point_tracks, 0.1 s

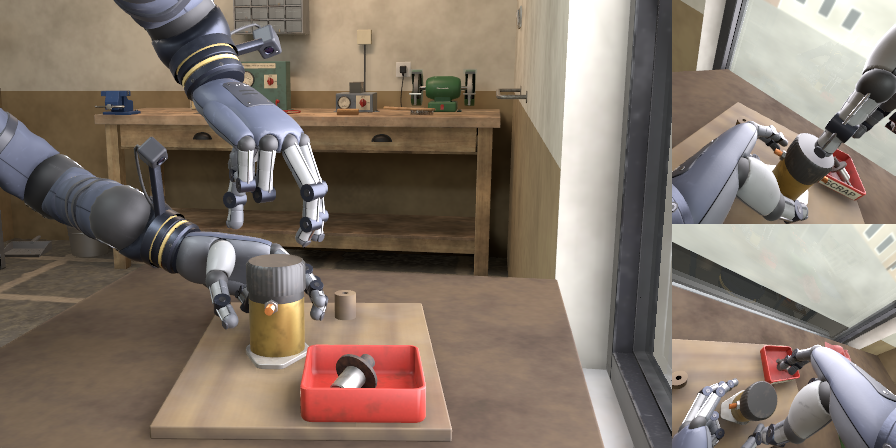R -60 -2 746, 1 98 21, 76 13 -63, 81, tips 13 -2 124, 25 94 126, 7 94 126, -10 42 59, -22 41 54. L -61 85 789, 42 59 -69, -88 10 -46, 79, tips 15 2 124, 24 -92 126, 6 -92 126, -10 -42 59, -22 -40 54. Base. Camera 294, -1 -98 -20
0: (268.0, 92.3, 0.721)
1: (234.6, 214.5, 0.777)
2: (310.9, 227.9, 0.714)
3: (0.013, -0.002, 0.124)
4: (0.025, 0.094, 0.126)
5: (0.007, 0.094, 0.126)
6: (-0.010, 0.042, 0.059)
7: (-0.022, 0.041, 0.054)
10: (234.3, 236.6, 0.872)
11: (227.5, 315.9, 0.767)
12: (318.8, 301.3, 0.812)
13: (0.015, 0.002, 0.124)
14: (0.024, -0.092, 0.126)
15: (0.006, -0.092, 0.126)
16: (-0.010, -0.042, 0.059)
17: (-0.022, -0.040, 0.054)
base: (0.000, 0.000, 0.000)

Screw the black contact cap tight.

0: (260.4, 76.8, 0.702)
1: (219.1, 204.0, 0.754)
2: (311.8, 214.8, 0.700)
3: (0.015, -0.004, 0.124)
4: (0.025, 0.097, 0.126)
5: (0.006, 0.097, 0.126)
6: (-0.010, 0.041, 0.064)
7: (-0.021, 0.040, 0.058)
10: (227.9, 225.4, 0.886)
11: (217.1, 302.3, 0.779)
12: (313.3, 288.0, 0.828)
13: (0.015, 0.004, 0.124)
14: (0.023, -0.097, 0.125)
15: (0.006, -0.098, 0.125)
16: (-0.010, -0.040, 0.063)
17: (-0.021, -0.040, 0.058)
